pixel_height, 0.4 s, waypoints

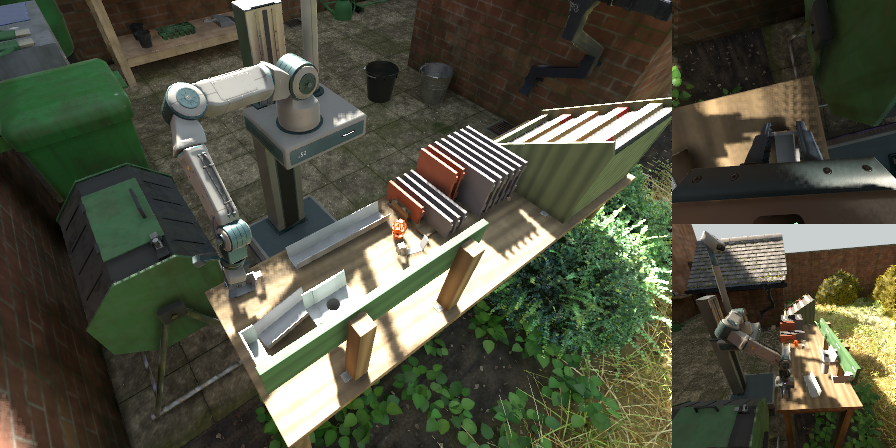R -305 929 556, -23 97 -12, -46 0 89, 31. Base. Camera 965, 1 75 66, 100 -1 0

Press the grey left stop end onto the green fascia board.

R228284055500500500490 B500500500
